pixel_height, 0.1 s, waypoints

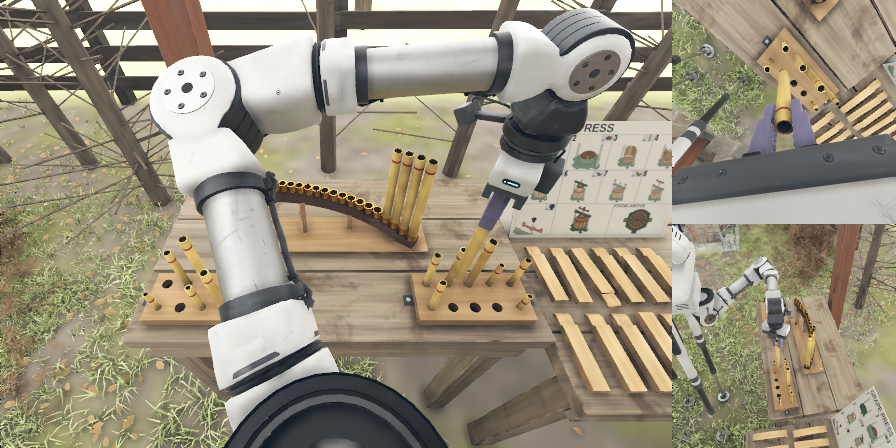R 229 342 316, 1 100 1, 54 -1 84, 18. Base. Head 0 49. Camera 630, 0 75 66, 100 0 0

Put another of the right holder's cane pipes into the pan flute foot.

R476188320500499500482 B500500500 E496500
